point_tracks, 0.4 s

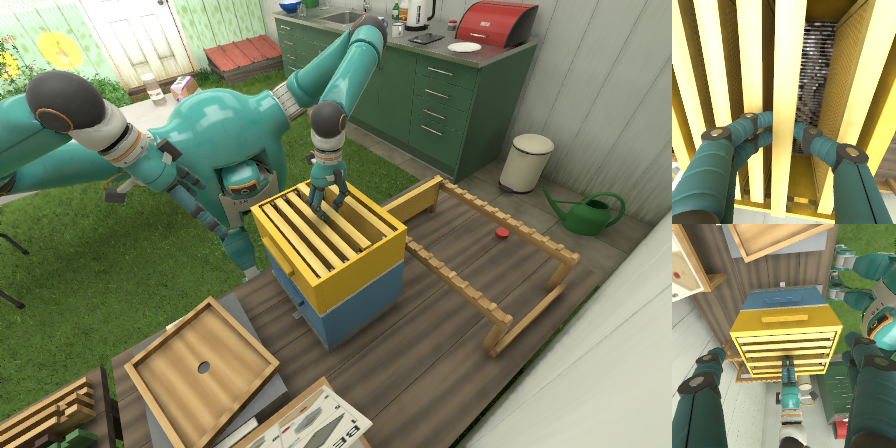R -238 -31 548, 38 49 78, -57 -55 62, 126, tips 0 -75 146, 12 74 146, -12 74 147. L -17 -33 758, 0 75 66, 81 -38 44, 15, tips 0 16 144, 12 -16 146, -12 -16 146. Base. Camera 1528, -8 -71 -70
0: (148.2, 163.4, 0.454)
1: (217.9, 228.2, 0.503)
2: (194.0, 187.0, 0.593)
3: (0.000, -0.075, 0.146)
4: (0.012, 0.074, 0.146)
5: (-0.012, 0.074, 0.147)
10: (327.8, 168.5, 0.679)
11: (334.1, 207.3, 0.766)
12: (322.6, 212.4, 0.750)
13: (0.000, 0.016, 0.144)
14: (0.012, -0.016, 0.146)
15: (-0.012, -0.016, 0.146)
base: (0.000, 0.000, 0.000)

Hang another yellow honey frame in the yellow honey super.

0: (148.4, 163.5, 0.454)
1: (218.1, 228.3, 0.503)
2: (194.1, 187.0, 0.593)
4: (0.012, 0.074, 0.147)
5: (-0.012, 0.073, 0.147)
10: (327.5, 172.6, 0.688)
11: (332.1, 211.5, 0.772)
12: (325.1, 214.7, 0.762)
13: (0.000, 0.013, 0.143)
14: (0.012, -0.013, 0.145)
15: (-0.012, -0.013, 0.145)
